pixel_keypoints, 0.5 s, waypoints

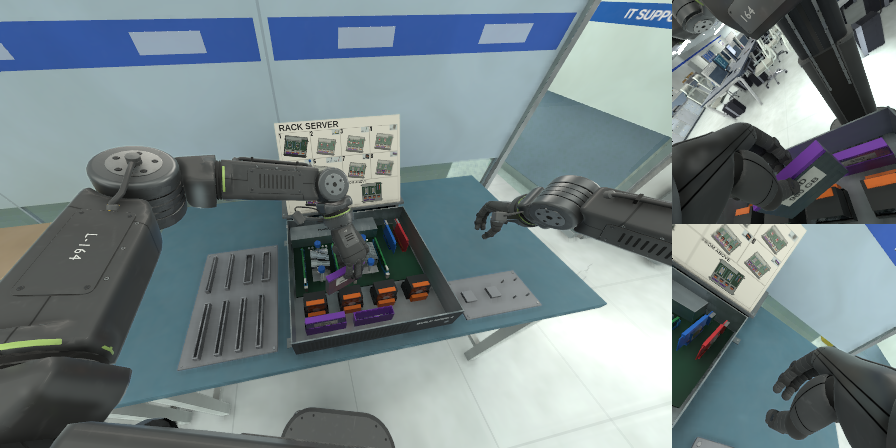R 372 17 565, 0 70 72, 8 -72 69, 18, tips 13 24 104, 20 54 106, 5 55 105, -8 34 55, -18 33 50. L 23 108 525, -1 69 72, -53 -62 58, 8, tips 13 -30 104, 20 -51 105, 6 -51 105, -8 -28 57, -17 -33 47. Base. Camera 635, 0 -69 -72

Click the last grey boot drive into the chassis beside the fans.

R671452500648515504643502495t500499500i500500500m500500501r499500500l500500500 L548572526539606518541619524t507458470i496522489m498522487r500500500l500500501 B500500500
